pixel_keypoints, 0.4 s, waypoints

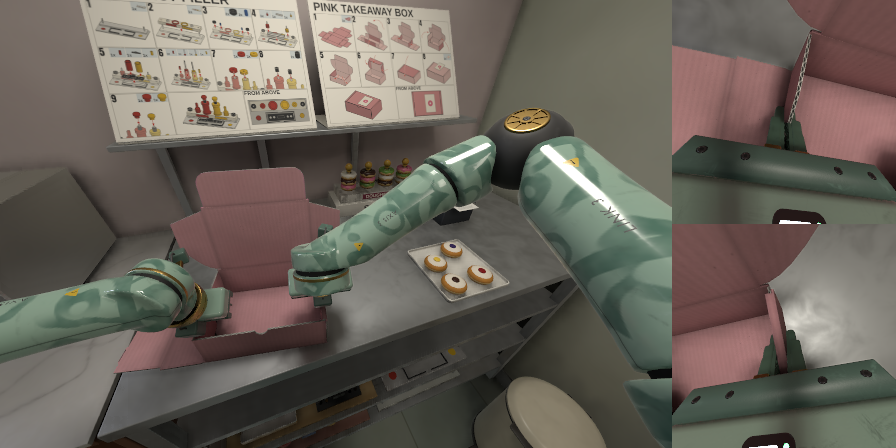R -36 144 501, -7 41 91, 99 -10 12, 9. L -251 189 470, -7 47 88, 99 -9 13, 3. Base. Head -18 35. Camera 443, 0 -82 -57

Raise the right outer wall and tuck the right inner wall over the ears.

R482591541475606532494602533 L352624513388635510374638509 B500500500
